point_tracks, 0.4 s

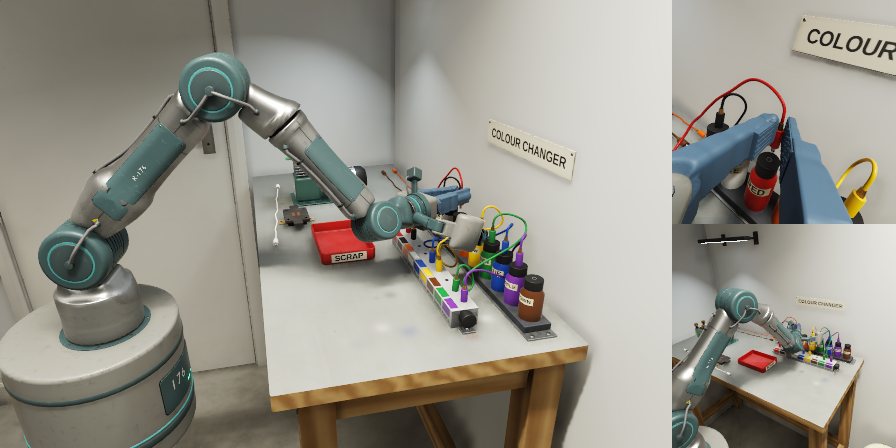R 278 -63 1057, 81 -24 53, 58 29 -76, 9. Base. Camera 506, -4 -92 -39
0: (422.6, 206.4, 0.993)
1: (456.7, 192.8, 1.068)
2: (466.9, 195.9, 1.046)
base: (0.000, 0.000, 0.000)

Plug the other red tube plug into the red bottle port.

0: (422.7, 213.4, 0.999)
1: (458.0, 199.7, 1.071)
2: (465.1, 202.0, 1.055)
